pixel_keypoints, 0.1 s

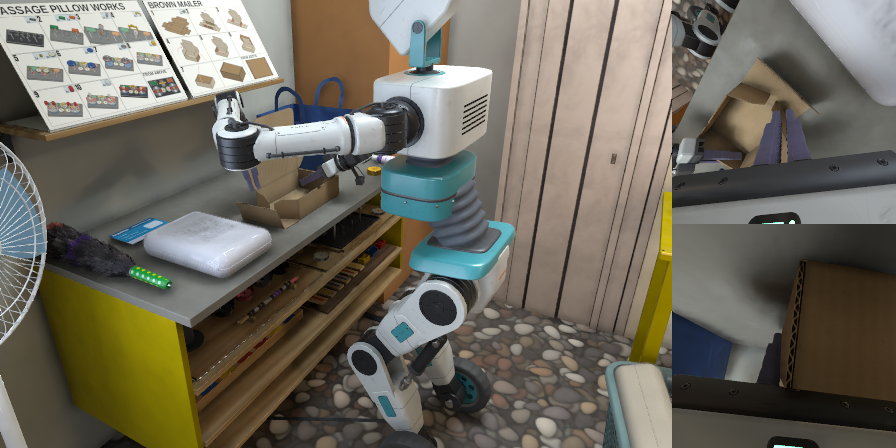R -107 -149 1763, -73 31 61, -50 37 -78, 9. L -236 -114 1456, 14 74 66, -91 35 -20, 8. Base. Camera 624, -2 -91 -42

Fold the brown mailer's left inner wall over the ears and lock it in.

R493418500471438498468440503 L407391495409446495420439499 B500500500
